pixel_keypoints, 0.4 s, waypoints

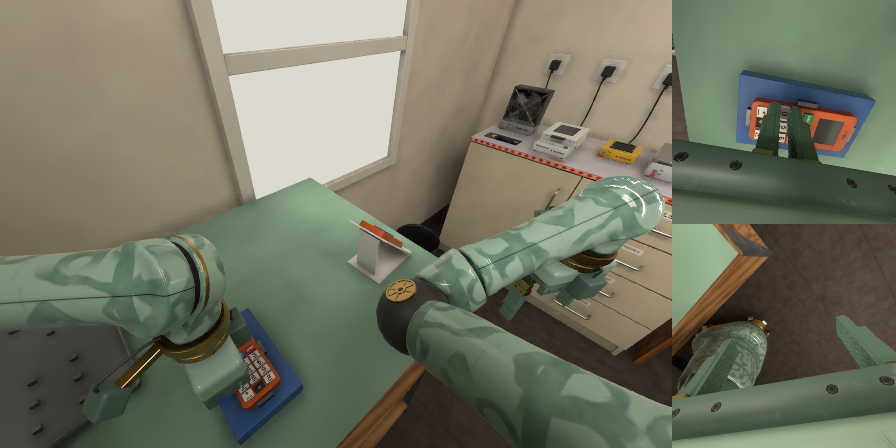R 354 142 478, 0 77 63, 97 -15 18, 110. L -147 211 367, -1 77 63, -63 -49 59, 10. Base. Camera 461, 0 -77 -63

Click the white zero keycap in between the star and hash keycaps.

R736548498667630498728608499 L399663515416722503423740521 B500500500
